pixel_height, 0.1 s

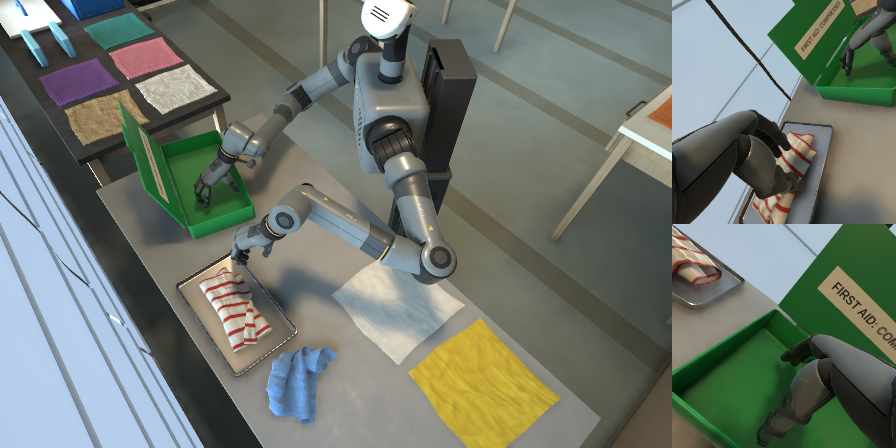R -350 1051 907, -1 100 0, -84 0 -54, 96, tips 17 -11 123, 28 100 125, 6 105 125, -18 105 121. L -185 932 609, -1 100 0, 100 1 -2, 33, tips 17 -22 123, 26 -71 124, 6 -71 125, -15 -72 121. Base. Camera 1106, 2 80 60, 100 -3 0

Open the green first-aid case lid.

R219194054500500500499t500500500i501504498m500501500r500500500 L255251174t500500499i500500500m500500500r500499500 B500500500
